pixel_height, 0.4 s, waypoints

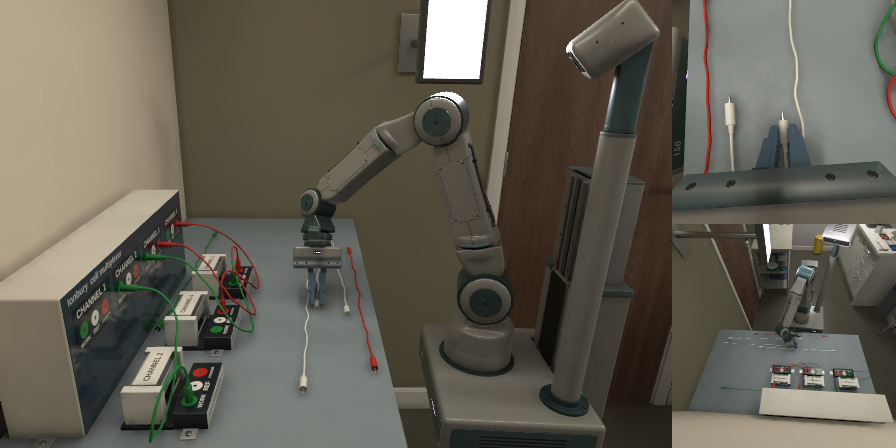R -35 513 978, 1 88 -47, -100 -1 -4, 11. Base. Camera 530, 1 32 95, 100 -2 0

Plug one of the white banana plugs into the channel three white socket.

R316297020500500500490 B500500500
